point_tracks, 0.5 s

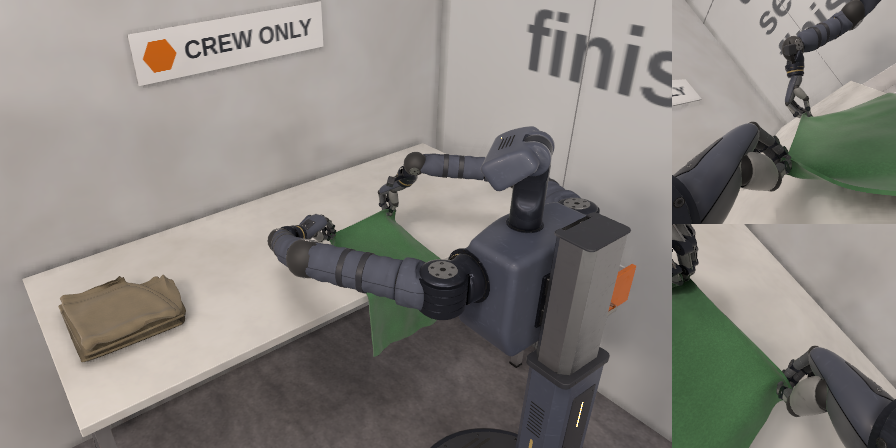R 182 -35 1971, 11 88 46, -71 -25 65, 0, tips 16 48 121, 20 60 126, 3 57 125, -12 52 122, -28 54 109. L -19 41 1860, 42 41 81, -46 87 -20, 0, tips 17 -49 121, 20 -58 125, 3 -54 125, -13 -50 122, -28 -53 109. Base. Camera 1877, -4 -86 -51
0: (387.0, 179.6, 1.916)
1: (391.7, 213.1, 1.965)
2: (387.1, 211.7, 1.978)
3: (0.016, 0.048, 0.121)
4: (0.020, 0.060, 0.126)
5: (0.003, 0.057, 0.125)
6: (-0.012, 0.052, 0.122)
7: (-0.028, 0.054, 0.109)
10: (311.9, 220.5, 1.763)
11: (327.6, 238.8, 1.858)
12: (330.5, 233.3, 1.862)
13: (0.017, -0.049, 0.121)
14: (0.020, -0.058, 0.125)
15: (0.003, -0.054, 0.125)
16: (-0.013, -0.050, 0.122)
17: (-0.028, -0.053, 0.109)
base: (0.000, 0.000, 0.000)

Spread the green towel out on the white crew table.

0: (387.0, 179.4, 1.917)
1: (391.8, 213.0, 1.966)
2: (387.1, 211.5, 1.979)
3: (0.021, 0.080, 0.100)
4: (0.019, 0.034, 0.114)
5: (0.005, 0.046, 0.119)
10: (311.6, 220.5, 1.762)
11: (327.2, 238.8, 1.858)
12: (330.2, 233.3, 1.862)
13: (0.021, -0.080, 0.100)
14: (0.020, -0.032, 0.113)
15: (0.005, -0.044, 0.119)
base: (0.145, 0.000, -0.001)
